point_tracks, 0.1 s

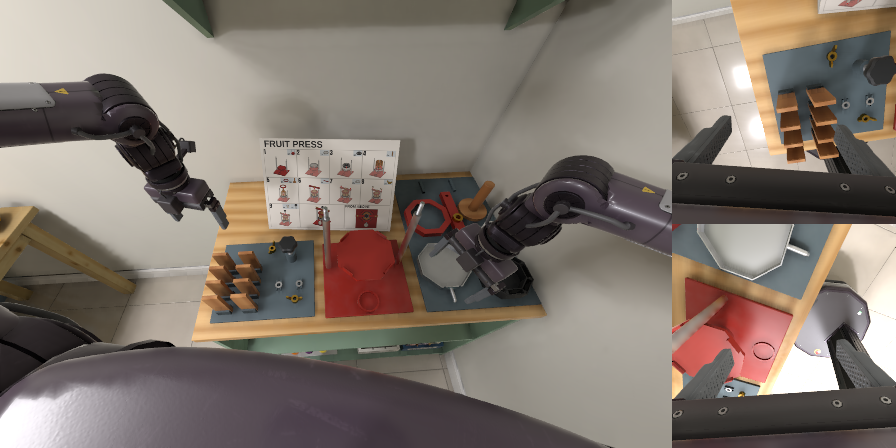R 260 113 563, -21 57 79, 47 77 -43, 110. L -322 -11 598, 0 58 81, 98 16 -11, 110. Base. Head 11 54. Camera 731, 0 -58 -82
0: (488.8, 246.7, 0.468)
1: (433.1, 249.8, 0.591)
2: (472.1, 299.8, 0.535)
10: (172.9, 182.4, 0.500)
11: (224.9, 222.8, 0.591)
12: (174.5, 214.2, 0.605)
base: (0.000, 0.000, 0.000)
head: (0.196, 0.950)

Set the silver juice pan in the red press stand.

0: (488.0, 243.7, 0.470)
1: (433.2, 250.1, 0.593)
2: (479.1, 294.7, 0.540)
10: (172.8, 182.4, 0.500)
11: (224.9, 222.8, 0.591)
12: (174.5, 214.2, 0.605)
